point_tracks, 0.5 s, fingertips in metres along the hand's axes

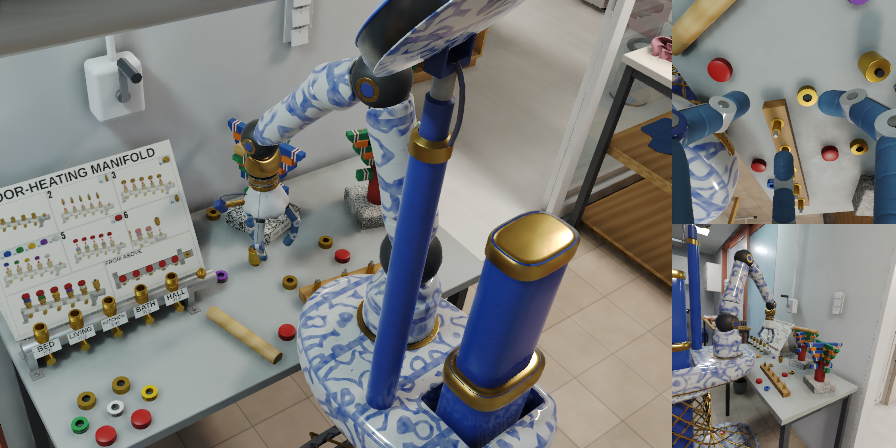R -139 40 1586, 1 79 61, 23 -60 77, 60, tips 0 -38 146, 33 19 147, -33 19 146. Base. Camera 1964, 9 -76 -64
0: (264.2, 194.9, 1.512)
1: (262.0, 254.3, 1.555)
2: (273.4, 230.5, 1.616)
3 thumb: (0.000, -0.038, 0.146)
4 index: (0.033, 0.019, 0.147)
5 middle: (-0.033, 0.019, 0.146)
base: (0.000, 0.000, 0.000)

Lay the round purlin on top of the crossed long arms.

0: (233.2, 250.7, 1.513)
1: (223.5, 306.3, 1.560)
2: (249.4, 285.3, 1.612)
